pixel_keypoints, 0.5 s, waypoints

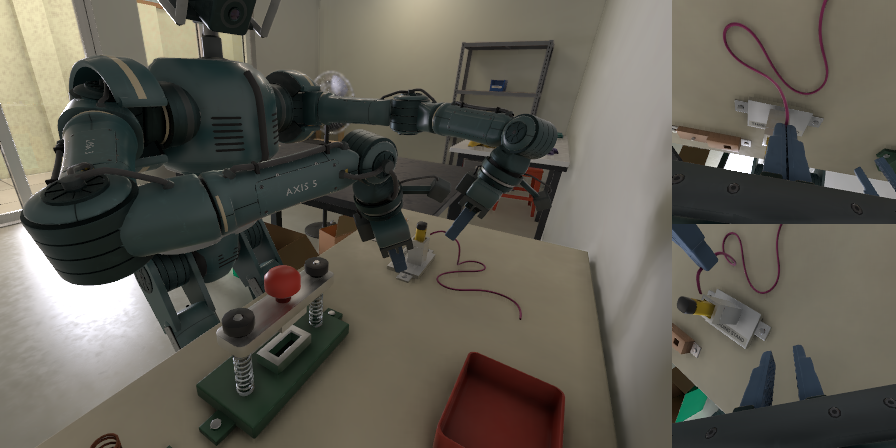R 104 58 559, 31 69 65, 14 64 -75, 22. L 229 16 637, -37 74 56, -55 31 -78, 0. Base. Camera 356, 3 -92 -40

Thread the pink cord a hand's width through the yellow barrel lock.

R544468525556529525564563505 L654437507613513505616508505 B500500500
